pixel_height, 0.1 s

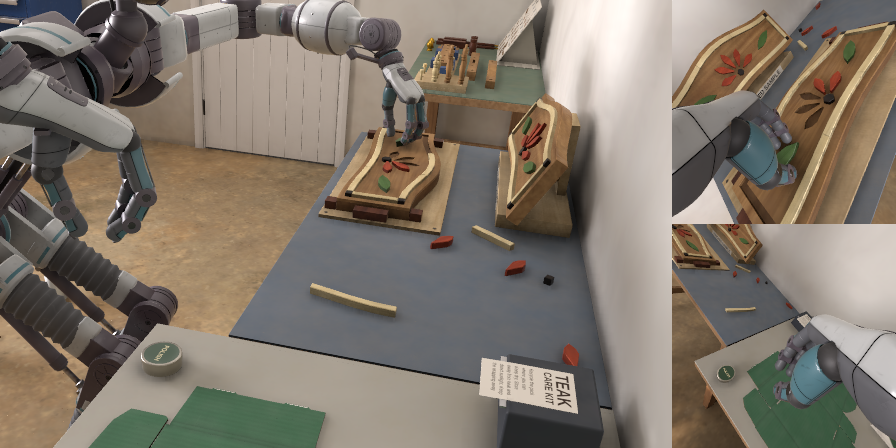R -239 336 668, -1 100 0, 97 1 23, 19, tips 21 39 153, 33 78 155, 9 78 155. L 193 545 1658, 0 100 -1, -68 0 73, 37, tips 20 -28 153, 34 -85 155, 9 -85 155. Camera 609, 3 44 90, 100 -6 0

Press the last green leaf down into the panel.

R095219273500500500501t500500500i500500499m500500500 L395127071500489500497t501498500i500500500m500500500
